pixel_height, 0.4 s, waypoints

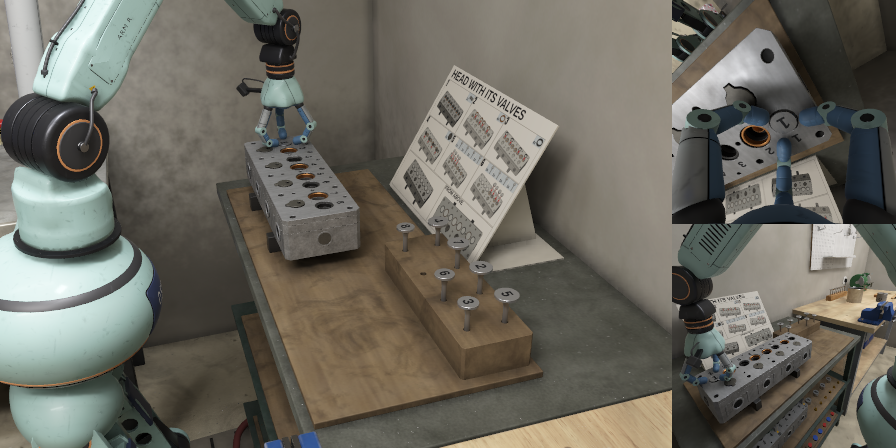R -132 556 1483, -1 100 0, 74 1 67, 37, tips 0 -26 133, 23 13 132, -23 13 132. Base. Camera 681, -2 45 89, 100 4 0

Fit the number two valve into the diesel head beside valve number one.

R291133155500500500509t500495500i504502500m496502500 B499500500
